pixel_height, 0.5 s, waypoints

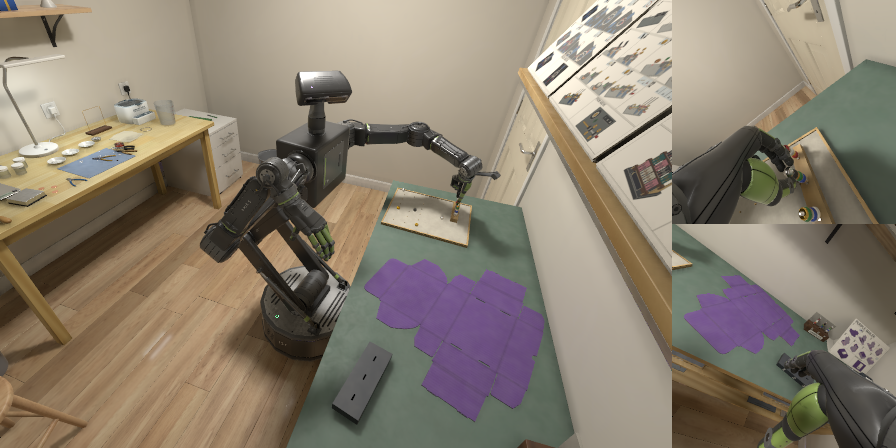R -31 585 681, 0 100 0, 89 0 -45, 96, tips 15 -12 123, 21 106 124, 4 106 125, -13 107 122, -28 104 102. L 594 736 1223, 1 100 1, -29 1 -96, 13, tips 15 -33 125, 24 -61 126, 6 -61 126, -10 -40 66, -21 -39 59. Base. Camera 835, 4 60 80, 100 -6 0

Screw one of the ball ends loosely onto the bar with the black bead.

R310243250 L460196100500538500494t501496499i500503499m500502499r500500499l500500500 B500500500
